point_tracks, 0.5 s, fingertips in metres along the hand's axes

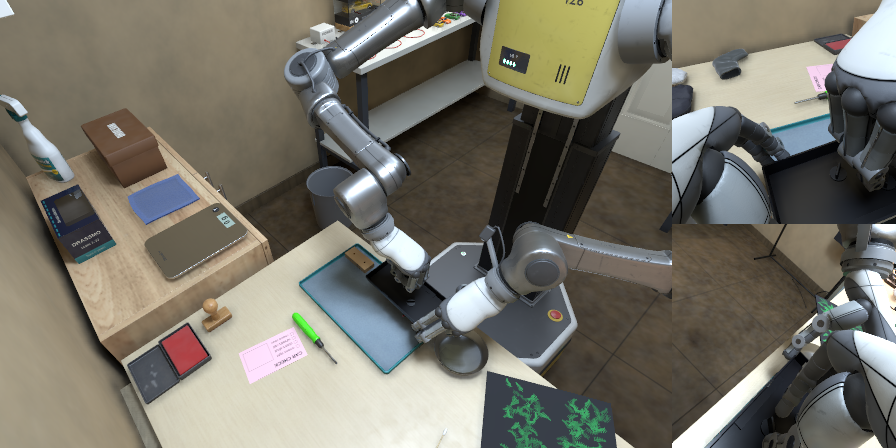R 150 119 866, 6 67 74, 81 41 -43, 8, tips 16 33 134, 17 68 135, 7 47 76, -11 43 70. L 202 183 818, -19 38 91, 77 -52 38, 82, tips 11 -2 134, 26 -100 135, 7 -100 135, -11 -47 60. Base. Camera 777, -8 -71 -70
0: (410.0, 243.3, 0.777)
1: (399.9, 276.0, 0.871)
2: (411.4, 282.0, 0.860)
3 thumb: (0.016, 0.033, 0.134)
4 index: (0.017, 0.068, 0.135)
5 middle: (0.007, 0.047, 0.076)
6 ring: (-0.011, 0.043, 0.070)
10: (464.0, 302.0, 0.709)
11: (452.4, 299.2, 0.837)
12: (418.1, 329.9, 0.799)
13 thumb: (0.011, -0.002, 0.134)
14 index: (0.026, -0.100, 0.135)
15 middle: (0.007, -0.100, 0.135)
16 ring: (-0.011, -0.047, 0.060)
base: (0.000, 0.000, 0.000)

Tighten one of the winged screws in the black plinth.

0: (410.6, 243.8, 0.775)
1: (401.2, 281.5, 0.862)
2: (413.0, 276.3, 0.868)
4 index: (0.016, 0.068, 0.135)
5 middle: (0.007, 0.047, 0.080)
6 ring: (-0.011, 0.043, 0.071)
10: (464.2, 302.1, 0.709)
11: (450.1, 301.4, 0.834)
12: (420.9, 327.6, 0.801)
13 thumb: (0.013, -0.034, 0.132)
14 index: (0.025, -0.085, 0.136)
15 middle: (0.007, -0.085, 0.134)
16 ring: (-0.011, -0.046, 0.060)
